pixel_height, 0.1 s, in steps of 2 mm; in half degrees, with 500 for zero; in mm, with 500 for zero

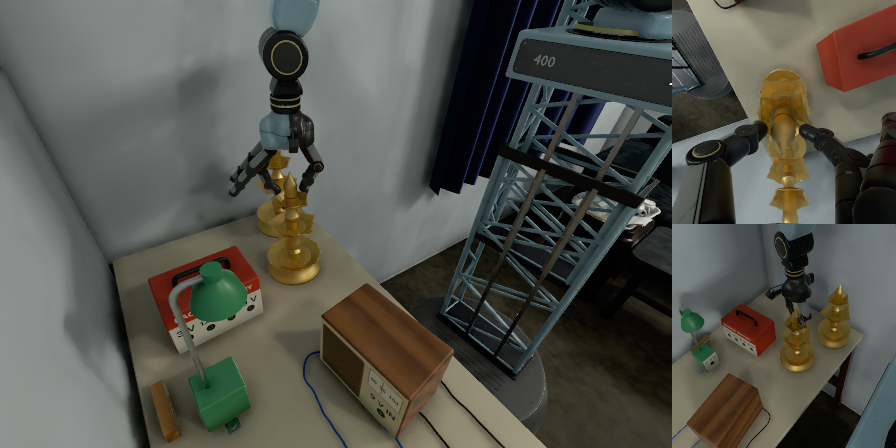R -94 393 661, 0 100 1, -98 0 -20, 41, tips 0 -34 176, 30 123 158, 0 31 178, -30 123 158. Camera 1415, 2 61 80, 100 -4 0

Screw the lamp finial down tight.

R289184511499444499501t500500500i500500500m500500500r500501499
